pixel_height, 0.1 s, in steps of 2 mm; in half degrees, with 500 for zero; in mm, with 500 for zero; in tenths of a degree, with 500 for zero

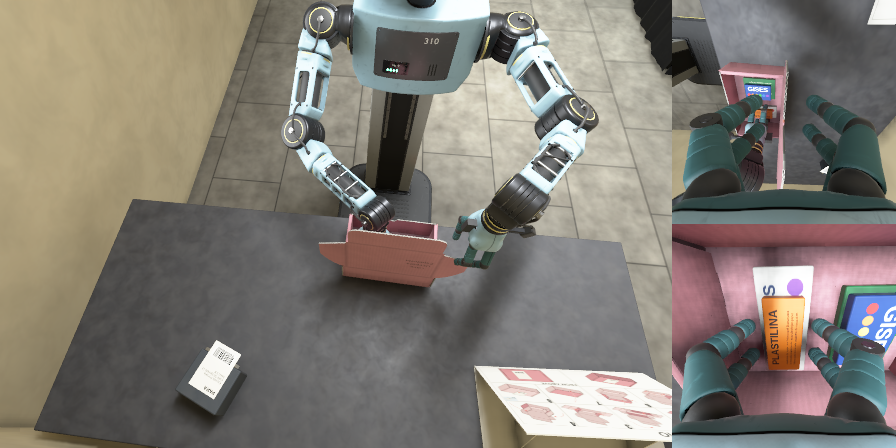R 78 1024 458, 0 100 0, 99 0 -15, 57, tips 18 -37 131, 19 36 130, -19 37 131, -19 -37 131. L 268 783 352, -14 99 2, -9 1 -100, 44, tips 19 30 131, 19 -30 131, -19 -30 131, -19 30 131. Base. Camera 1807, -2 88 47, 100 3 0

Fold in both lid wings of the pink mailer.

R372247402500500500501t500499500i500501500m500501500r500499500 L465248512500500500501t500500500i500500500m500499500r500500500 B500500500
